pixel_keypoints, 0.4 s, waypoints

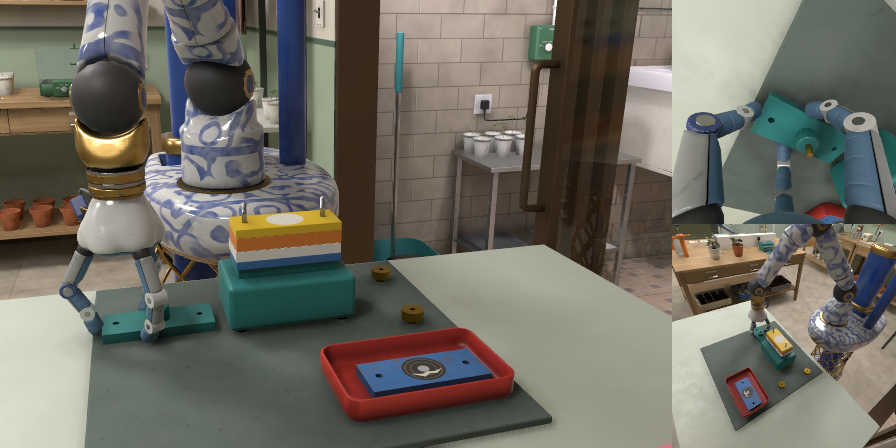R -236 109 780, 0 95 30, 96 -8 28, 57, tips 0 -36 146, 31 17 146, -33 19 146. Base. Camera 365, 1 -95 -30

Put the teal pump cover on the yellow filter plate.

R284481497265636499322626494t500512496i483491494m518490494 B500500500
